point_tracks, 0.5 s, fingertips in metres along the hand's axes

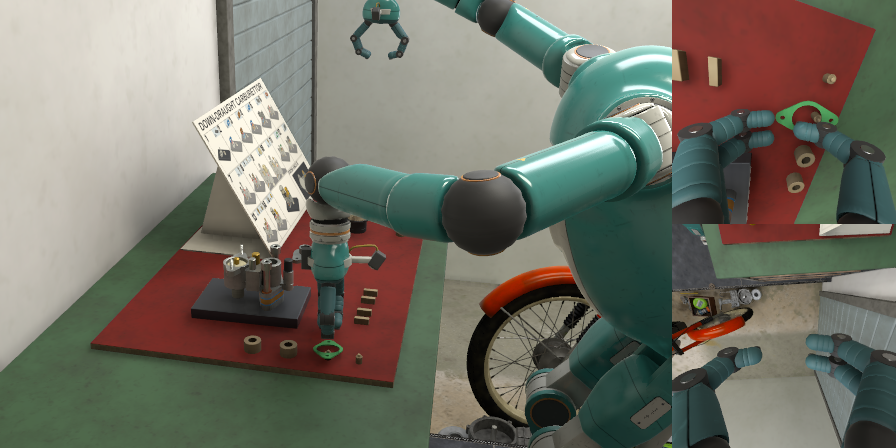R 106 -407 1778, -3 92 39, -98 -10 16, 42, tips 0 -30 129, 12 29 130, -12 29 130. L -11 166 1100, -1 97 23, -4 23 -97, 19, tips 0 18 130, 12 -17 131, -12 -17 130. Base. Camera 610, 2 -92 -39
0: (380.5, 7.5, 1.731)
1: (390.7, 58.7, 1.773)
2: (365.6, 57.2, 1.783)
3 thumb: (0.000, -0.030, 0.129)
4 index: (0.012, 0.029, 0.130)
5 middle: (-0.012, 0.029, 0.130)
10: (328.8, 255.9, 1.072)
11: (327.3, 336.4, 1.081)
12: (328.6, 326.8, 1.119)
13 thumb: (0.000, 0.018, 0.130)
14 index: (0.012, -0.017, 0.131)
15 middle: (-0.012, -0.017, 0.130)
base: (0.000, 0.000, 0.000)

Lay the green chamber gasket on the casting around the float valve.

0: (380.5, 7.5, 1.732)
1: (390.6, 58.7, 1.774)
2: (365.6, 57.2, 1.784)
10: (329.7, 262.7, 1.072)
11: (327.0, 343.2, 1.081)
12: (328.1, 333.4, 1.118)
15 middle: (-0.012, -0.018, 0.130)
